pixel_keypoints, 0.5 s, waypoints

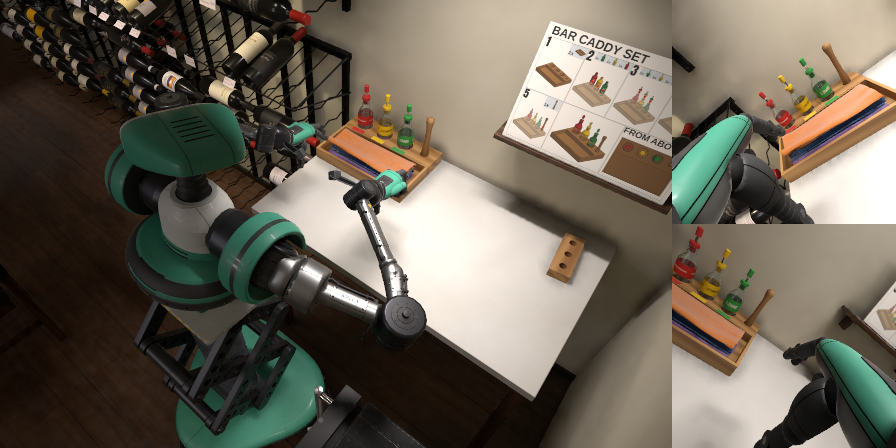R 150 -83 1339, 22 39 89, 60 -78 19, 96, tips 15 -12 123, 24 106 124, 6 106 125, -10 40 66, -22 40 59. L -71 -227 1456, 23 40 89, -59 78 -20, 96, tips 15 12 123, 24 -104 125, 7 -106 126, -10 -40 66, -21 -39 59. Base. Camera 1169, -1 -64 -77

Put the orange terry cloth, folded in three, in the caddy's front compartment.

R546426499541478500562435499t500501501i500500500m500500500r500500500l500500499 L465355500t500499500i500499500m500500500r500500500l499500500 B500500500
